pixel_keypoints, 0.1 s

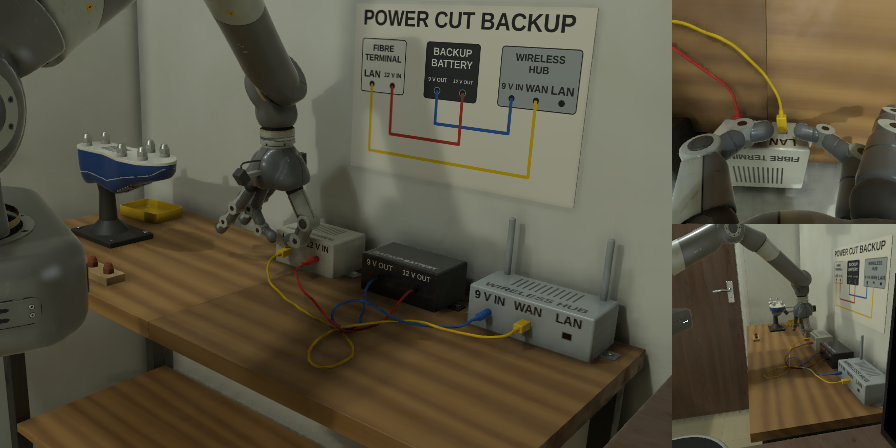R -98 32 1298, 0 95 30, -76 -19 62, 23, tips 0 -24 158, 30 123 159, 0 22 160, -30 125 157. Base. Camera 437, 3 -96 -27

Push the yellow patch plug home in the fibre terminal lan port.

R443439504455541503435532505t500500499i500503498m500500500r500500500 B500500500
